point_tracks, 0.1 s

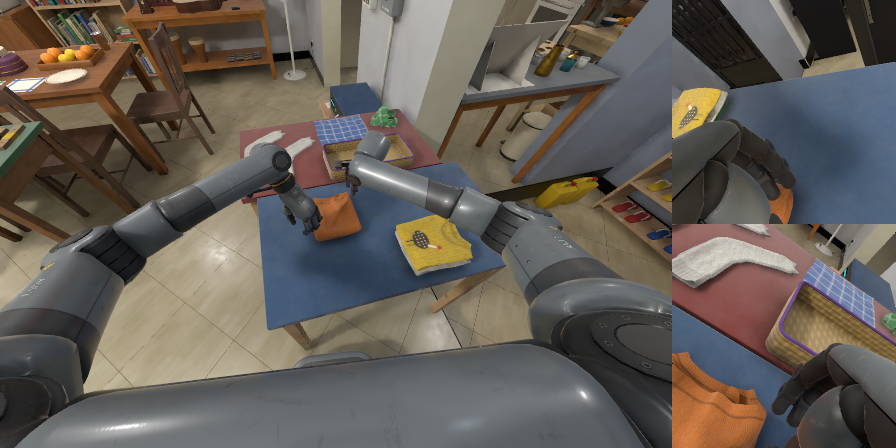R 56 -127 778, -3 70 71, -15 -71 69, 27, tips 16 25 123, 26 69 124, 6 69 124, -15 69 121. L -109 4 679, -11 52 85, -85 -49 18, 34, tips 17 -22 123, 26 -71 125, 6 -72 124, -15 -72 121. Camera 650, 0 -57 -82
0: (354.2, 154.8, 0.693)
1: (352.5, 190.6, 0.762)
2: (349.8, 182.5, 0.795)
3: (0.016, 0.025, 0.123)
4: (0.026, 0.069, 0.124)
5: (0.006, 0.069, 0.124)
6: (-0.015, 0.069, 0.121)
10: (298.1, 200.7, 0.577)
11: (291.9, 220.2, 0.683)
12: (306.5, 228.8, 0.674)
13: (0.017, -0.022, 0.123)
14: (0.026, -0.071, 0.125)
15: (0.006, -0.072, 0.124)
16: (-0.015, -0.072, 0.121)

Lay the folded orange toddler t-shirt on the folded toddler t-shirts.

0: (355.9, 158.6, 0.678)
1: (354.3, 194.3, 0.750)
2: (351.2, 185.3, 0.782)
3: (0.016, 0.024, 0.123)
4: (0.025, 0.069, 0.124)
6: (-0.014, 0.069, 0.121)
10: (300.8, 202.2, 0.577)
11: (295.7, 220.6, 0.686)
12: (308.1, 230.0, 0.674)
13: (0.017, -0.024, 0.123)
14: (0.026, -0.070, 0.125)
15: (0.006, -0.070, 0.124)
16: (-0.015, -0.071, 0.121)
